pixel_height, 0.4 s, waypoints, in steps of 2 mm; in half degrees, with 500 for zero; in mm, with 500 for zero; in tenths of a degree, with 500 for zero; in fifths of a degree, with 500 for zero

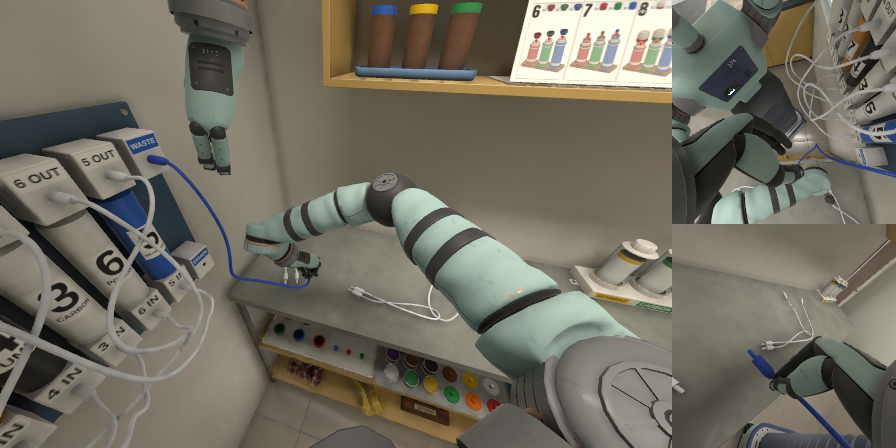R -73 503 415, -7 99 11, 99 6 13, 0, tips 13 34 105, 14 45 106, 6 38 53. L -151 100 281, -34 81 48, -20 -56 80, 26, tips 13 -20 104, 18 -58 105, 3 -59 105. Base. Head -24 36. Camera 1508, 1 61 79, 100 -1 0

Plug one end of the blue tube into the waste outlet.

R307275502500500500522t499478500i498521500m500499506 L215149704t500500500i500500500m500499500 B500500500
